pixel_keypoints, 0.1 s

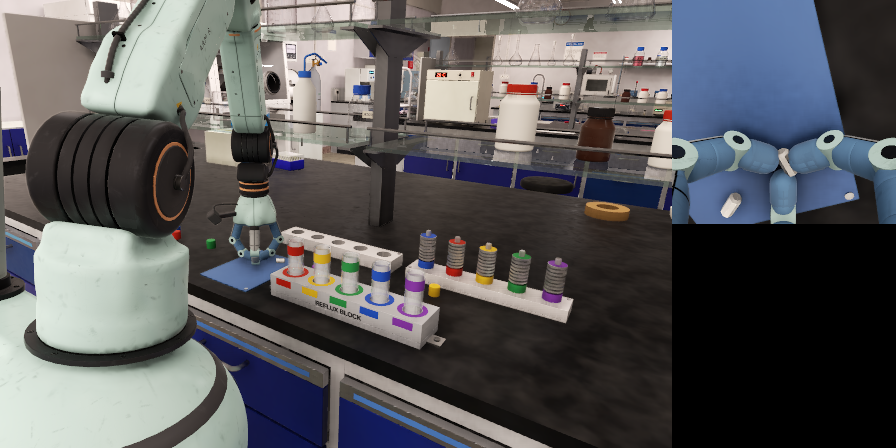R -171 80 977, -2 95 31, -12 -31 94, 9, tips 0 -13 131, 11 6 132, -11 6 131. Base. Camera 1205, 2 -95 -31

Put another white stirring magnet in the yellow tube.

R418474500420557505421551496t500502500i496498498m503499499
